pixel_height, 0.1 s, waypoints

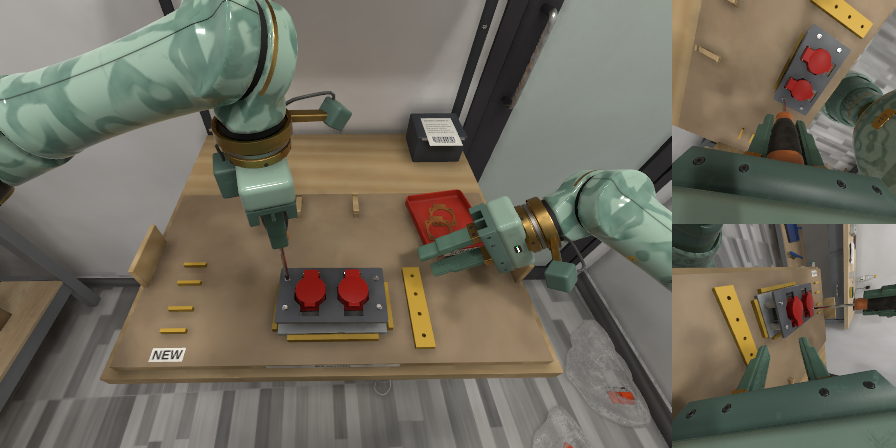R 144 381 251, -82 57 -1, -57 -82 -2, 42. L -75 299 246, -1 100 1, 28 1 -96, 30. Base. Head 0 50. Camera 501, 0 77 64, 100 0 0

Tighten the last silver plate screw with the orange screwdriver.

R433259119 L275224206500494499471 B500500501
